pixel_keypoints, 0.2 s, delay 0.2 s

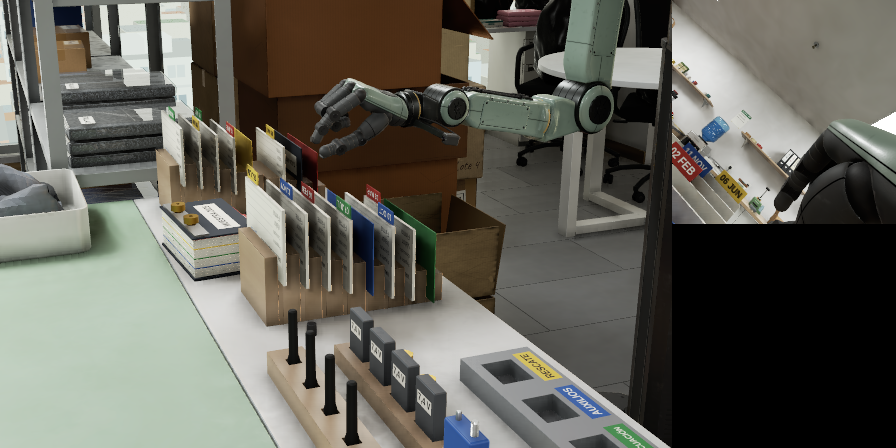R -20 -137 1591, -75 64 -15, -43 -64 -63, 3, tips 20 40 148, 21 72 150, 8 52 89, -14 48 80. Base. Camera 583, -1 -95 -31

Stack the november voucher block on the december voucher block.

R514269451475363459468355461t500500500i500499500m500500500r500500500 B500500500
